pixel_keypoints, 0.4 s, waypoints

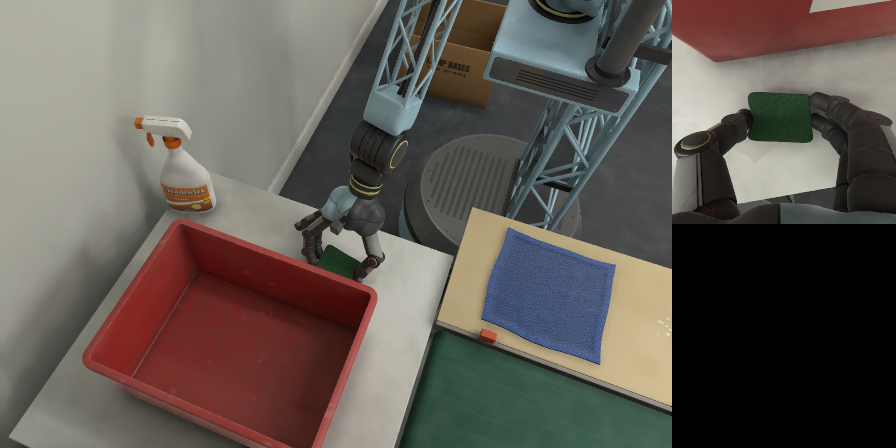R 4 76 1108, -26 79 56, -83 -48 28, 73, tips 0 -53 176, 30 41 178, 0 44 178, -30 117 163. Camera 1014, 3 -54 -84

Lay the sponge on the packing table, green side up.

R489449521491534522460506518t500504500i500498500m500495500r500501499
